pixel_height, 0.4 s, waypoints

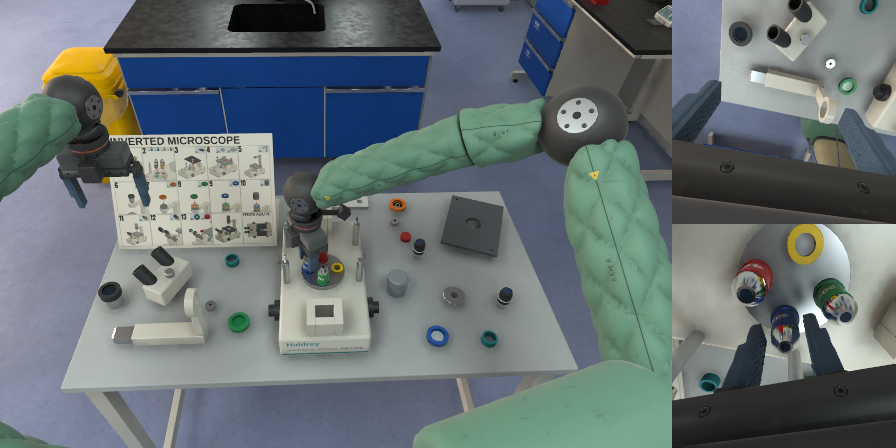R -51 833 713, 0 100 0, 49 0 -87, 36. L -418 611 671, 0 100 0, 100 0 6, 110. Camera 950, 1 71 71, 100 -2 0

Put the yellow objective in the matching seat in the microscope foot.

R309245160501498500500 L113199338500500500500
